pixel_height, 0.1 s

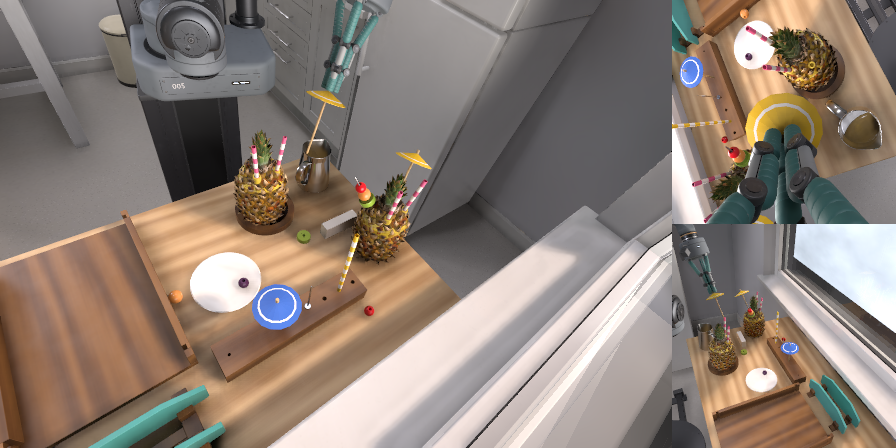R 41 328 601, -23 88 -41, -78 9 62, 5. Base. Camera 638, 12 77 63, 99 -15 0

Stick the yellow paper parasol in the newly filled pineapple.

R314088282502482510501 B500500500
